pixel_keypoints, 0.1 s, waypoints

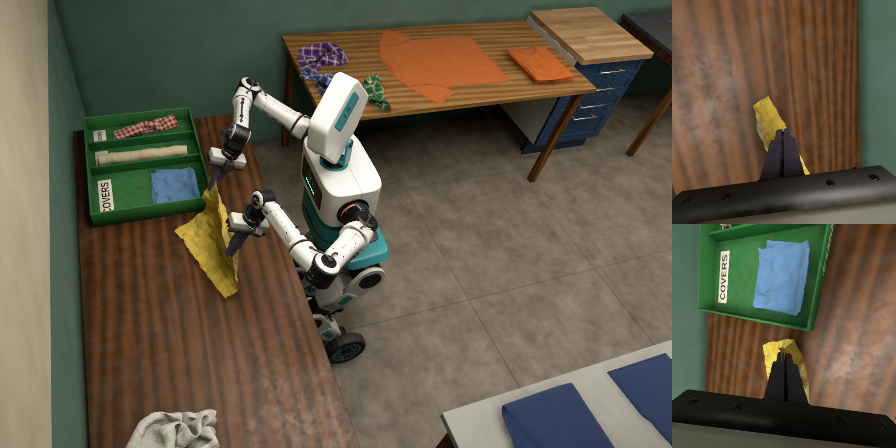R -462 -137 1969, -51 66 55, 80 12 59, 2. L -355 94 1779, -51 66 55, -79 -12 -59, 2. Base. Camera 1606, 12 -66 -74

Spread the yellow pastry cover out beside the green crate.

R397415517384449519386449516 L418512518403547520406547516 B500500500
